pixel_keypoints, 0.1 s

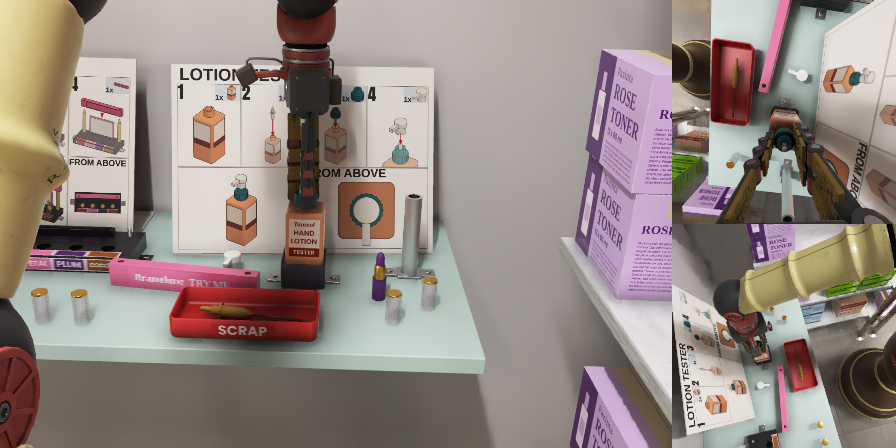R -44 -48 1015, -2 92 38, -16 -38 91, 30. Camera 487, 2 -92 -38

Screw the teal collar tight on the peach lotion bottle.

R469327500467453515471447487
